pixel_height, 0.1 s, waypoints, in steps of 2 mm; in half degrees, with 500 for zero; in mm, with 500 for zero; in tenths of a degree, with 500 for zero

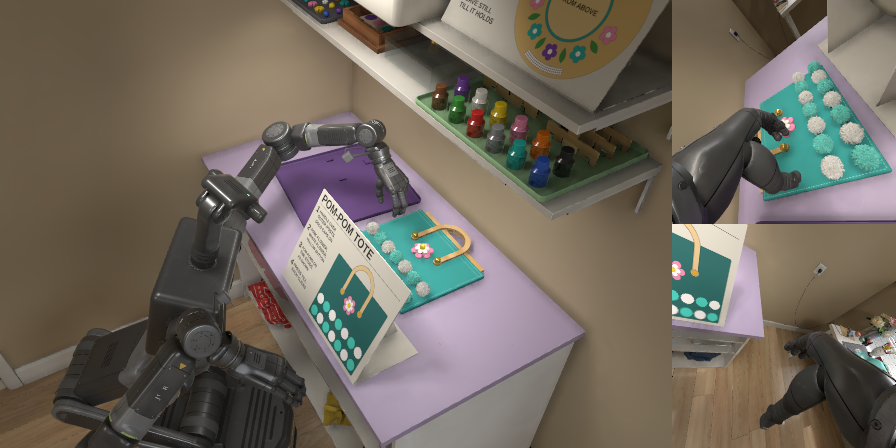R -156 1016 620, 0 100 0, 100 0 -6, 96, tips 15 -12 123, 21 106 124, 4 106 125, -13 107 122, -28 104 102. L 127 1132 1291, 0 100 0, -60 0 80, 56, tips 15 -12 124, 24 -82 125, 7 -83 125, -10 -40 66, -21 -39 60. Base. Camera 2060, -2 68 73, 100 3 0

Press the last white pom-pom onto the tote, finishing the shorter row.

R270387522500500500500 L380189471500479500504t500502500i500499500m500499500r500500500l500500500 B500500500
